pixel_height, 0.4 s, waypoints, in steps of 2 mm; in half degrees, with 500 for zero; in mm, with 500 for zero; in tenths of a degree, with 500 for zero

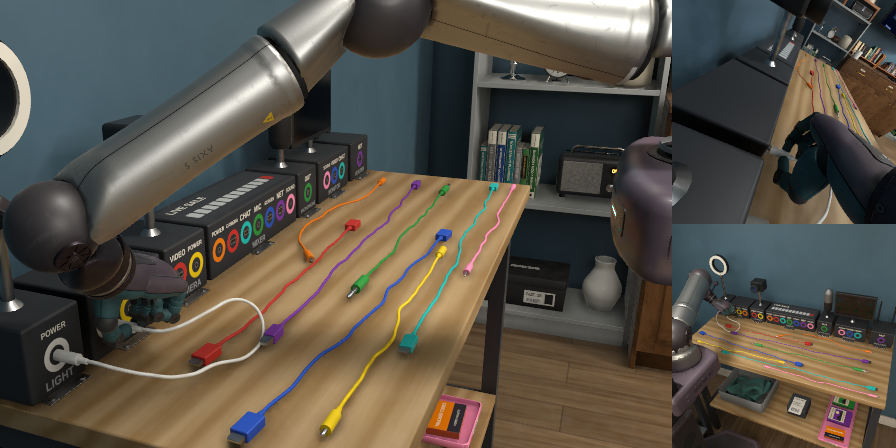R -226 368 699, -13 97 22, 43 -14 89, 0, tips 18 37 105, 19 56 107, 7 45 63, -10 42 56, -22 42 51. Base. Camera 1196, 0 32 95, 100 0 0

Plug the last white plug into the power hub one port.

R126333415500500500500t502518488i504482489m500499501r500500500l501499500 B500500501
